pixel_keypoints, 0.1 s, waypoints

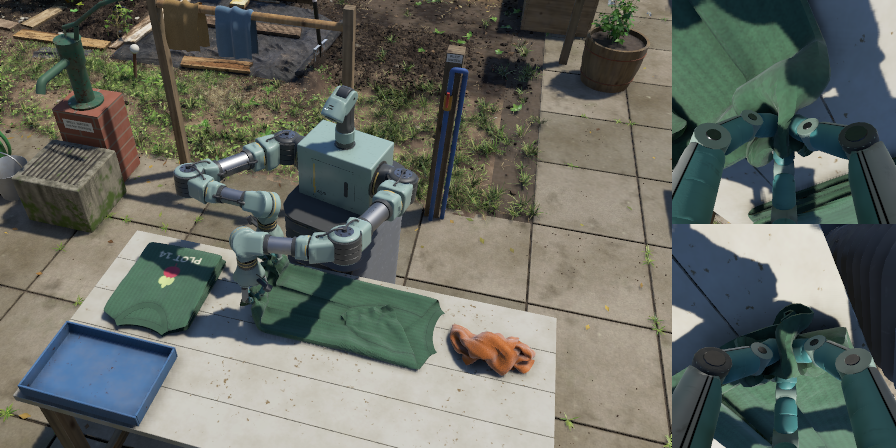R -212 115 2000, -1 73 68, 97 -16 18, 4, tips 0 -9 145, 8 6 144, -9 7 145. L -257 224 1885, -1 73 68, -27 65 -71, 6, tips 0 10 145, 10 -5 144, -10 -6 145. Base. Camera 1523, 1 -73 -68

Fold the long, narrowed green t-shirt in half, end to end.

R433511498427552496444547499t500529478i466480468m534478466 L413567497414616492420597502t500472480i466519468m535520467 B500500500
